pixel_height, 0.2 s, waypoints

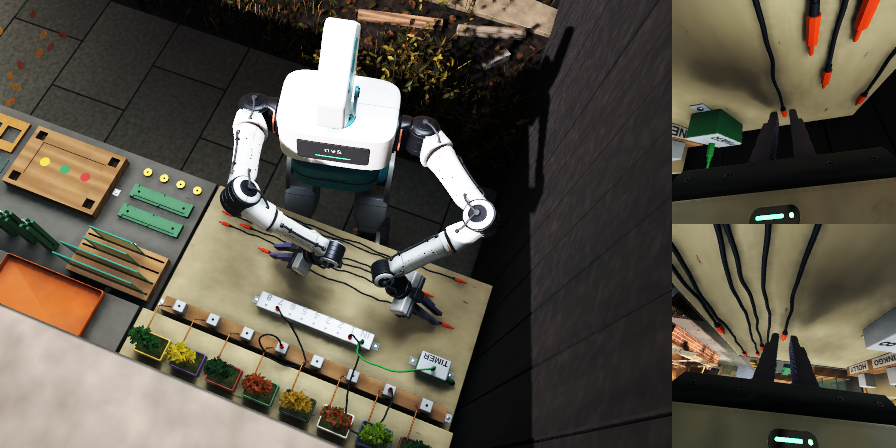R -155 1753 658, -66 70 28, -39 0 -92, 19. L 319 1754 454, 65 71 -28, 40 0 92, 19. Base. Camera 1793, 1 92 39, 100 -2 0

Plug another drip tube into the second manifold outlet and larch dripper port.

R276251038500500500500 L434316037500500500500 B500500500
